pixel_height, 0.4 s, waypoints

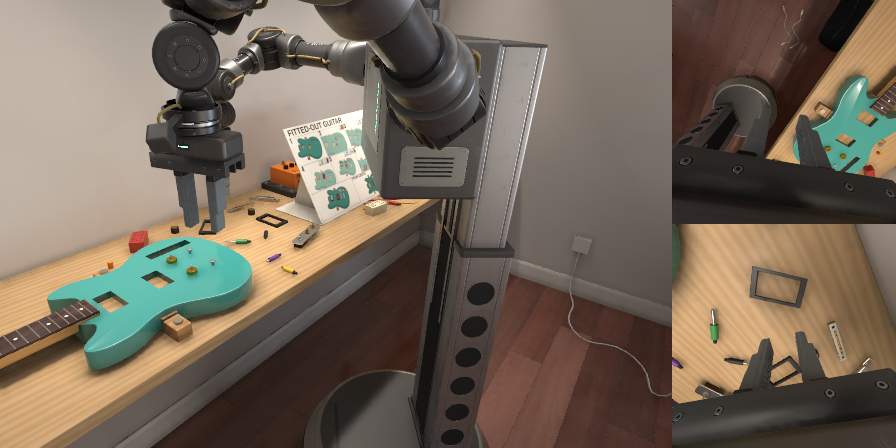R -307 448 1168, 0 100 -1, -50 1 86, 28. L -172 251 540, 0 100 0, -94 0 34, 31. Base. Camera 560, 1 43 90, 100 -3 0

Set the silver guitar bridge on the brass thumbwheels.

R233181102501480500501 L203219308500499500500 B500500500
